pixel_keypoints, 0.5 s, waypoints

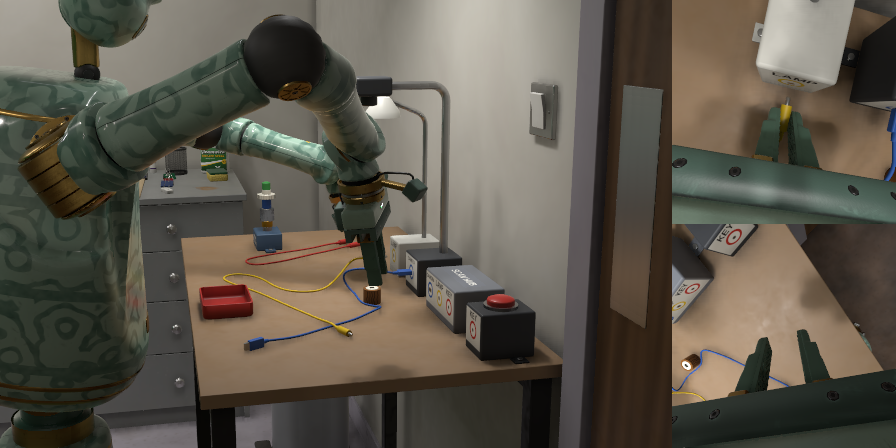R 62 73 1316, 18 92 35, -24 38 -89, 30. L 80 60 1812, 42 86 29, 21 22 -95, 11. Base. Camera 503, -1 -98 -22

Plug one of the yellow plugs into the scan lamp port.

R527460500543561499537580502 L524465502549541505546538500 B500500500
